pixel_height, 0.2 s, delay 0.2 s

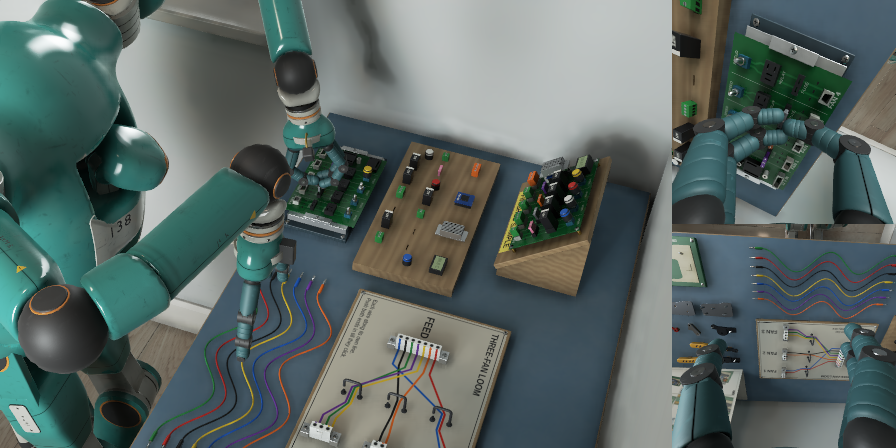R -49 1096 1016, 0 100 0, 24 0 97, 126, tips 0 -75 146, 12 74 147, -12 74 147. L 35 1314 1527, 21 97 -7, -98 21 1, 0, tips 0 7 130, 12 -8 131, -12 -3 129. Base. Camera 1357, 3 68 73, 100 -5 0

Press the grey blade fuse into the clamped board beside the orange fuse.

R259308261 L319185038t500486490i500515490m500508495 B500500500
